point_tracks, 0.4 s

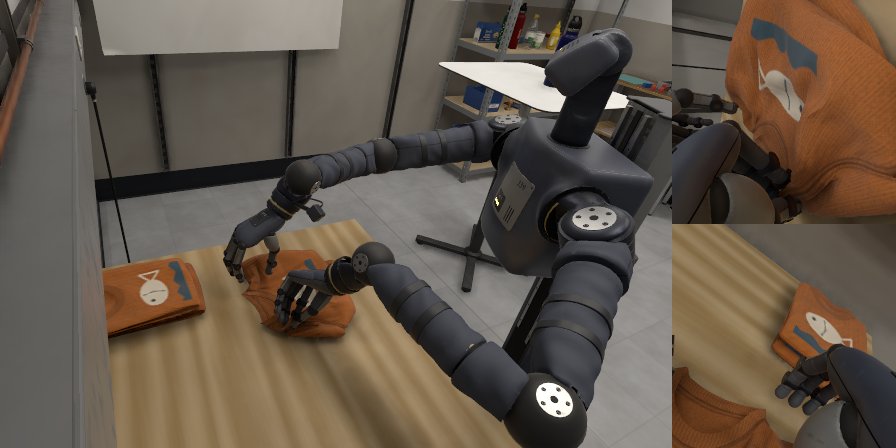R -170 100 872, -10 87 48, -87 15 -47, 46, tips 15 16 125, 21 77 126, 4 77 126, -13 76 122, -28 79 110. L -83 186 807, -55 82 13, 46 43 -78, 0, tips 16 -41 124, 22 -54 127, 3 -49 126, -12 -46 122, -28 -49 109. Base. Camera 637, 11 -83 -55
0: (254.3, 220.8, 0.814)
1: (268.6, 267.8, 0.887)
2: (238.1, 274.4, 0.856)
3: (0.015, 0.016, 0.125)
4: (0.021, 0.077, 0.126)
5: (0.004, 0.077, 0.126)
6: (-0.013, 0.076, 0.122)
7: (-0.028, 0.079, 0.110)
10: (325.8, 269.2, 0.791)
11: (293.8, 322.7, 0.799)
12: (289.9, 316.4, 0.815)
13: (0.016, -0.041, 0.124)
14: (0.022, -0.054, 0.127)
15: (0.003, -0.049, 0.126)
16: (-0.012, -0.046, 0.122)
17: (-0.028, -0.049, 0.109)
base: (0.000, 0.000, 0.000)

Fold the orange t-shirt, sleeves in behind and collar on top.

0: (256.6, 217.4, 0.807)
1: (267.9, 262.0, 0.888)
2: (238.4, 270.6, 0.850)
3: (0.015, 0.015, 0.125)
4: (0.021, 0.078, 0.126)
5: (0.004, 0.078, 0.126)
6: (-0.013, 0.078, 0.122)
7: (-0.028, 0.080, 0.109)
10: (325.7, 269.1, 0.791)
11: (293.7, 322.6, 0.799)
12: (289.8, 316.3, 0.815)
13: (0.022, -0.083, 0.098)
14: (0.018, -0.023, 0.110)
15: (0.005, -0.036, 0.118)
base: (0.000, 0.000, 0.001)
